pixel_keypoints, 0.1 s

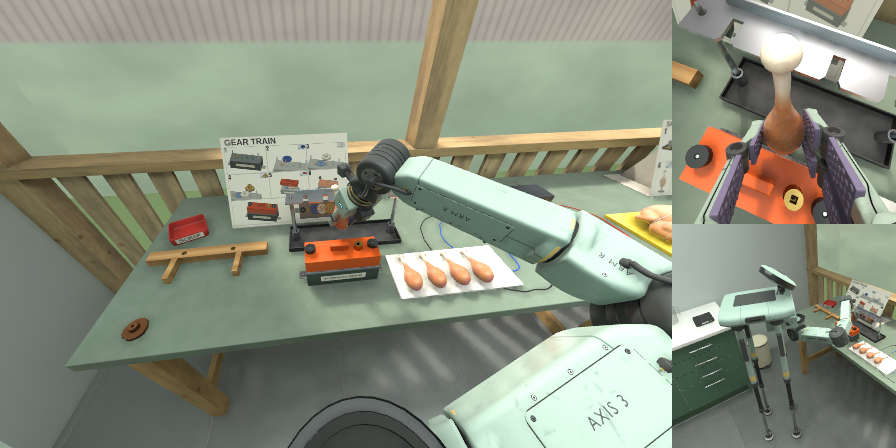R 15 -16 594, -26 32 91, 87 -33 36, 40. Base. Head 18 40. Camera 1320, 0 -77 -64

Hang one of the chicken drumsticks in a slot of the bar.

R502475521478497519494487516 B500500500
